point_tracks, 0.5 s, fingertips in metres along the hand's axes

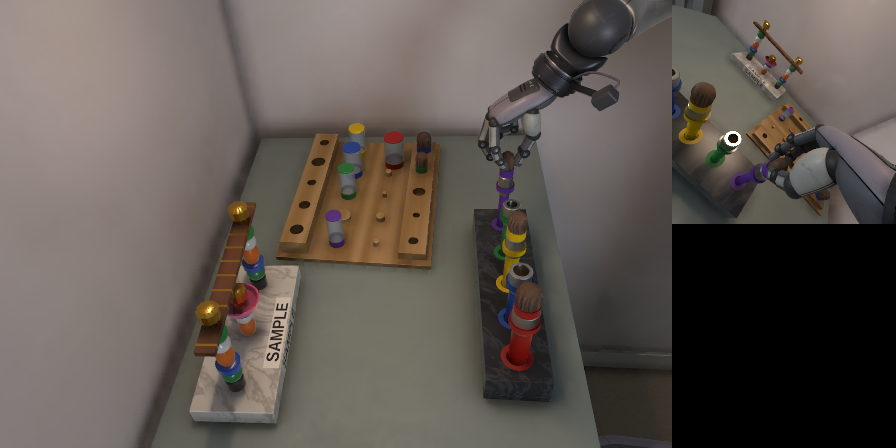R 244 -91 820, 13 79 60, -98 2 19, 8, tips 13 30 103, 23 47 105, 4 53 105, -8 36 47. Base. Camera 687, -10 -72 -68
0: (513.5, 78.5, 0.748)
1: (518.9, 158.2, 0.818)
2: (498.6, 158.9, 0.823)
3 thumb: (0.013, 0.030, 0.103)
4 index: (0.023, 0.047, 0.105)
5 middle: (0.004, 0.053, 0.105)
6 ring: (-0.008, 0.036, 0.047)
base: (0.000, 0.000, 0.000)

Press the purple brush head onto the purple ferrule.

0: (511.9, 83.1, 0.757)
1: (516.4, 162.6, 0.825)
2: (501.3, 163.3, 0.829)
3 thumb: (0.016, 0.056, 0.091)
4 index: (0.018, 0.034, 0.099)
5 middle: (0.004, 0.036, 0.097)
6 ring: (-0.008, 0.035, 0.047)
